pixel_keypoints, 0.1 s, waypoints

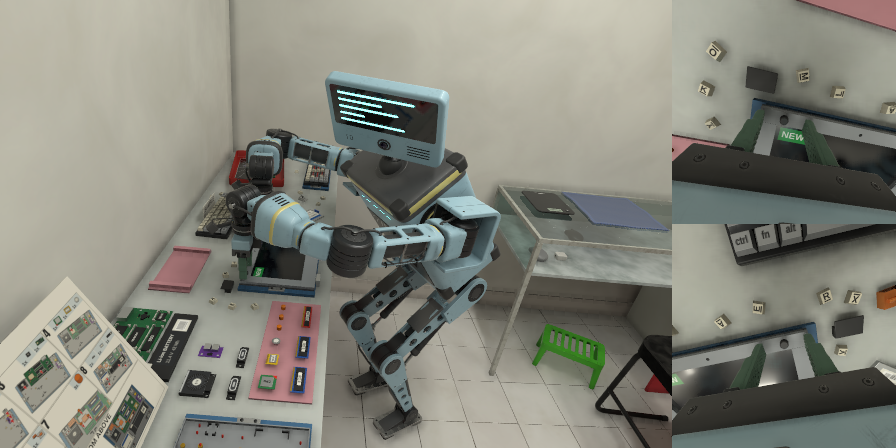R -244 8 1404, -9 87 48, 3 -48 88, 54. L -251 123 1193, -8 87 48, 3 -48 88, 54. Base. Camera 742, 9 -87 -48

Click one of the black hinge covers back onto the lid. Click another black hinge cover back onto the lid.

R427443516424500516428484515 L405507487408551488402574488 B500500500
